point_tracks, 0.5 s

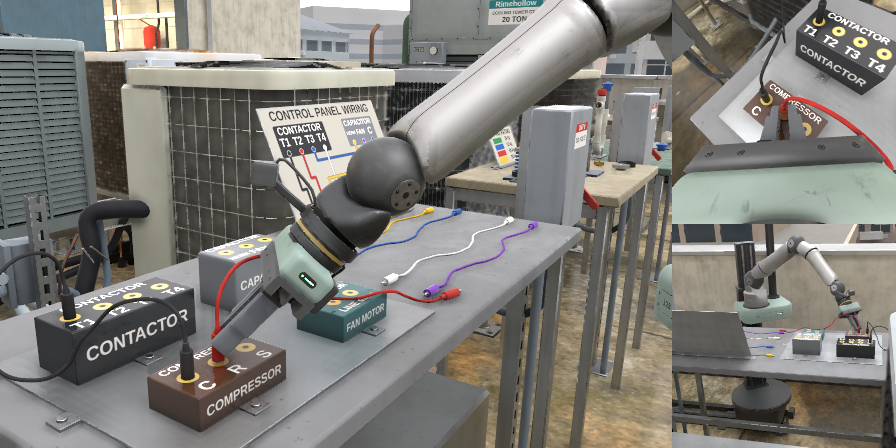R -109 112 615, -70 71 7, -15 -25 96, 11. Base. Camera 328, 1 -97 -25
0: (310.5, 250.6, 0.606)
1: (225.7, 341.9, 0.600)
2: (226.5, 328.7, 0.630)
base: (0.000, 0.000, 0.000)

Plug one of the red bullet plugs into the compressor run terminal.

0: (309.5, 252.2, 0.606)
1: (225.1, 340.9, 0.607)
2: (225.8, 332.3, 0.626)
